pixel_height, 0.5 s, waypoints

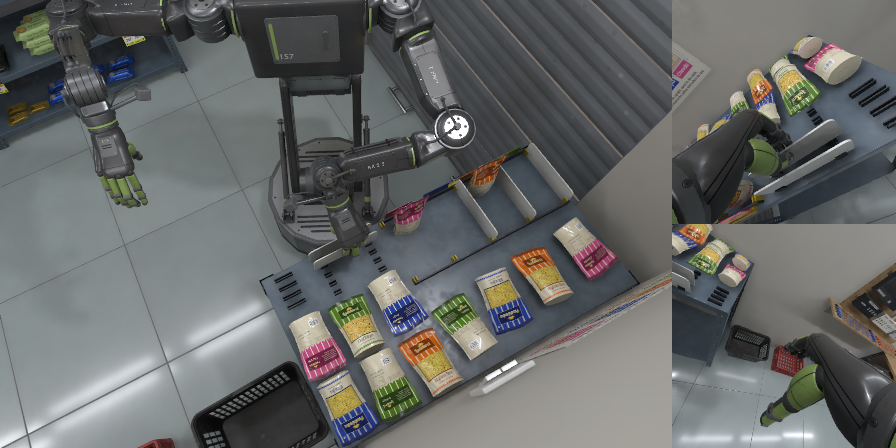R -486 926 508, 1 100 1, 20 1 -98, 96, tips 15 -12 123, 21 106 124, 4 106 125, -13 107 122, -28 104 102. L -24 1106 400, 2 100 -3, -46 3 89, 0, tips 15 -39 124, 24 -54 125, 6 -54 126, -10 -41 62, -22 -40 56. Base. Camera 1170, -4 92 39, 100 4 0

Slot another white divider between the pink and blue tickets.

R139177244t500500500i500500500m500500500r500500500l500500500 L349232149500509500500t500496499i500502499m500503499r500500500l500500500 B500500500
